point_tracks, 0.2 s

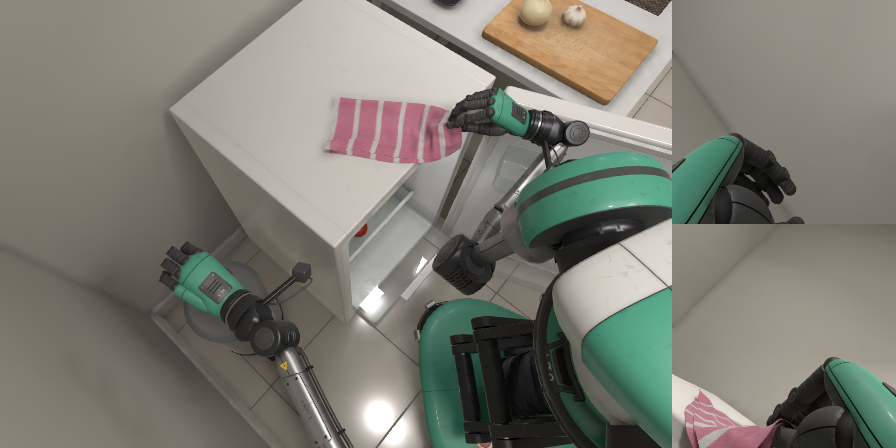R 240 -203 880, -84 3 54, -50 -43 -75, 0, tips 15 42 125, 22 52 126, 3 48 125, -13 47 122, -27 49 110. L -245 64 747, -54 -10 84, 59 66 46, 20, tips 15 -29 125, 21 -64 125, 4 -64 125, -12 -65 122, -28 -68 109. Camera 1637, -5 -39 -92
0: (516.8, 113.0, 0.814)
1: (455.1, 125.6, 0.887)
2: (452.2, 119.7, 0.872)
3: (0.015, 0.042, 0.125)
4: (0.022, 0.052, 0.126)
5: (0.003, 0.048, 0.125)
6: (-0.013, 0.047, 0.122)
7: (-0.027, 0.049, 0.110)
10: (214.0, 274.5, 0.647)
11: (201.4, 267.3, 0.756)
12: (184.1, 253.1, 0.738)
13: (0.015, -0.029, 0.125)
14: (0.021, -0.064, 0.125)
15: (0.004, -0.064, 0.125)
16: (-0.012, -0.065, 0.122)
17: (-0.028, -0.068, 0.109)

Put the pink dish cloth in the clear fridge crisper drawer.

0: (515.4, 102.3, 0.795)
1: (453.7, 119.7, 0.871)
2: (450.1, 113.8, 0.857)
3: (0.022, 0.086, 0.096)
4: (0.018, 0.024, 0.111)
5: (0.006, 0.035, 0.117)
10: (214.0, 274.4, 0.647)
11: (201.6, 267.3, 0.756)
12: (184.1, 252.9, 0.738)
13: (0.015, -0.029, 0.124)
15: (0.004, -0.064, 0.126)
16: (-0.013, -0.065, 0.122)
